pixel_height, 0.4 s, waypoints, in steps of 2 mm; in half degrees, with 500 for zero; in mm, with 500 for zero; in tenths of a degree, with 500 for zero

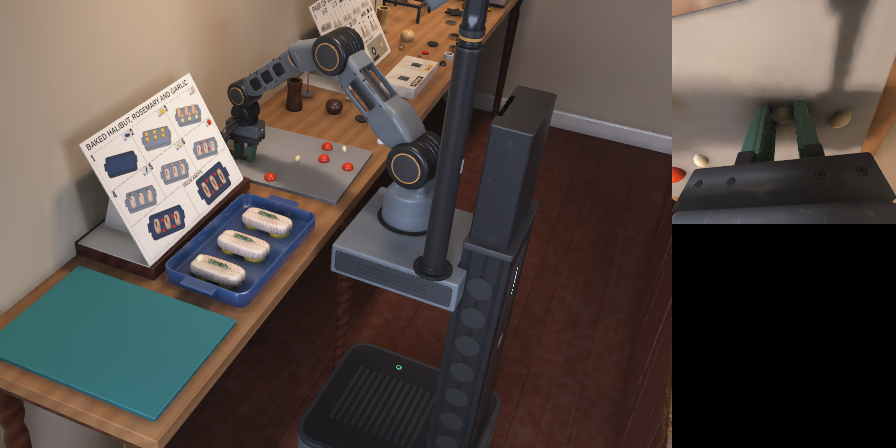R -182 1088 1912, 0 100 0, -94 0 35, 24. Base. Camera 1993, 4 56 83, 100 -6 0

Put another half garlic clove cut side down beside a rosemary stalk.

R248141481500514500497 B500500500
